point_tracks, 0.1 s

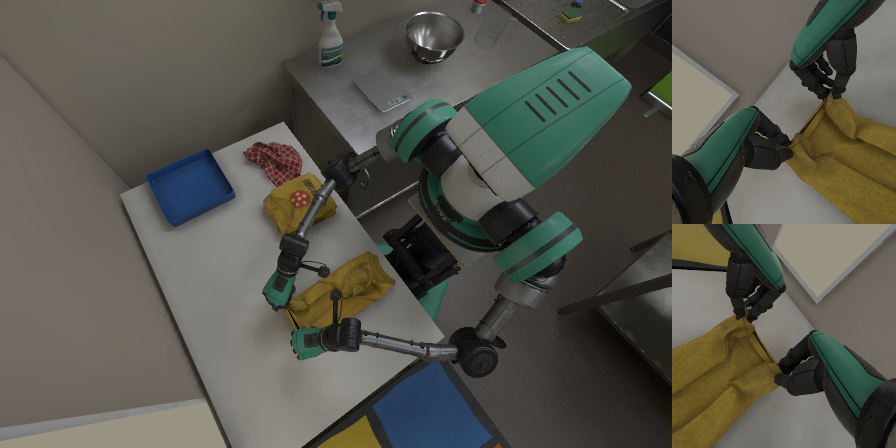R -150 237 988, -1 49 87, -48 76 -43, 0, tips 14 38 125, 20 52 126, 4 52 126, -13 47 122, -28 49 109. L -89 330 947, -9 37 92, 99 -9 13, 0, tips 15 -40 125, 19 -53 126, 5 -52 125, -12 -47 122, -28 -49 109. Base. Camera 1916, 5 -43 -90
0: (280.2, 289.3, 0.884)
1: (287.2, 298.7, 0.993)
2: (283.6, 304.5, 0.984)
3: (0.014, 0.038, 0.125)
4: (0.020, 0.052, 0.126)
5: (0.004, 0.052, 0.126)
6: (-0.013, 0.047, 0.122)
7: (-0.028, 0.049, 0.109)
10: (304.3, 334.7, 0.836)
11: (307.8, 336.6, 0.948)
12: (300.8, 337.5, 0.946)
13: (0.015, -0.040, 0.125)
14: (0.019, -0.053, 0.126)
15: (0.005, -0.052, 0.125)
16: (-0.012, -0.047, 0.122)
17: (-0.028, -0.049, 0.109)
base: (0.000, 0.000, 0.000)

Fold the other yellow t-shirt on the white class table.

0: (284.1, 284.7, 0.876)
1: (290.4, 295.8, 0.984)
2: (286.7, 301.5, 0.975)
3: (0.018, 0.067, 0.112)
4: (0.019, 0.034, 0.118)
5: (0.005, 0.042, 0.122)
7: (-0.028, 0.050, 0.109)
10: (308.8, 331.3, 0.827)
11: (310.7, 333.7, 0.939)
12: (303.7, 334.6, 0.936)
13: (0.018, -0.068, 0.112)
14: (0.020, -0.034, 0.118)
15: (0.005, -0.044, 0.121)
16: (-0.012, -0.048, 0.122)
17: (-0.028, -0.050, 0.109)
